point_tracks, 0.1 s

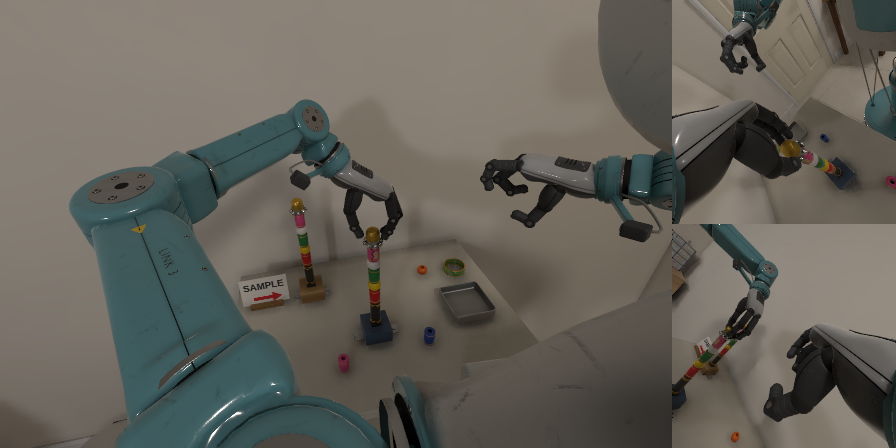R 272 -34 562, -40 47 78, -66 -74 12, 30, tips 16 16 107, 16 78 108, 6 43 74. L 66 13 613, 9 84 54, -100 6 6, 30, tips 15 -24 124, 24 -69 125, 6 -69 126. Base. Camera 635, -9 -83 -55
0: (563.3, 158.1, 0.468)
1: (507.3, 213.9, 0.559)
2: (486.0, 191.9, 0.565)
3: (0.016, 0.016, 0.107)
4: (0.016, 0.078, 0.108)
5: (0.006, 0.043, 0.074)
10: (369.2, 169.7, 0.548)
11: (357.7, 231.0, 0.615)
12: (384.8, 229.3, 0.612)
13: (0.015, -0.024, 0.124)
14: (0.024, -0.069, 0.125)
15: (0.006, -0.069, 0.126)
base: (0.000, 0.000, 0.000)

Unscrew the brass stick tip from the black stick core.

0: (563.3, 158.2, 0.468)
1: (507.3, 214.0, 0.560)
2: (485.9, 191.9, 0.565)
4: (0.016, 0.079, 0.108)
10: (369.5, 169.8, 0.548)
11: (359.4, 227.3, 0.624)
12: (384.3, 233.2, 0.601)
13: (0.015, -0.025, 0.124)
